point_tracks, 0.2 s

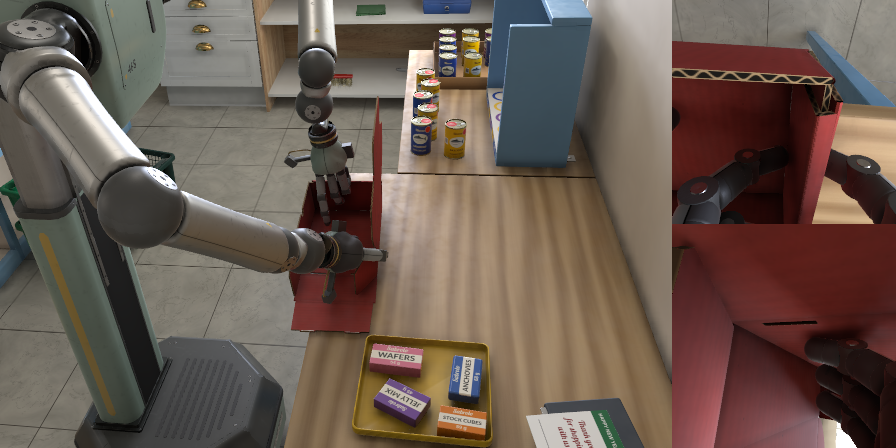R 58 57 1299, 49 5 87, -87 -9 49, 49, tips 0 -37 145, 23 23 142, 0 30 147, -23 30 147. L 11 -58 1455, 24 79 57, 11 -60 79, 17, tips 0 31 140, 23 -77 144, 0 -4 143, -23 11 73. Base. Camera 1642, -5 -81 -58
0: (334.4, 250.8, 1.194)
1: (379.6, 253.4, 1.282)
2: (348.7, 249.6, 1.316)
3: (0.000, -0.037, 0.145)
4: (0.023, 0.023, 0.142)
5: (0.000, 0.030, 0.147)
6: (-0.023, 0.030, 0.147)
10: (326.9, 151.1, 1.387)
11: (340.9, 192.1, 1.469)
12: (339.1, 201.7, 1.440)
13: (0.000, 0.031, 0.140)
14: (0.023, -0.077, 0.144)
15: (0.000, -0.004, 0.143)
16: (-0.023, 0.011, 0.073)
base: (0.000, 0.000, 0.000)

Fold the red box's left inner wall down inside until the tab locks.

0: (333.6, 258.2, 1.201)
1: (378.5, 261.1, 1.288)
2: (349.0, 257.2, 1.322)
3: (0.000, -0.034, 0.145)
4: (0.023, 0.030, 0.146)
10: (326.7, 149.1, 1.388)
11: (339.9, 190.7, 1.470)
12: (338.2, 200.0, 1.441)
14: (0.023, -0.087, 0.139)
15: (0.000, -0.004, 0.142)
16: (-0.023, 0.010, 0.082)
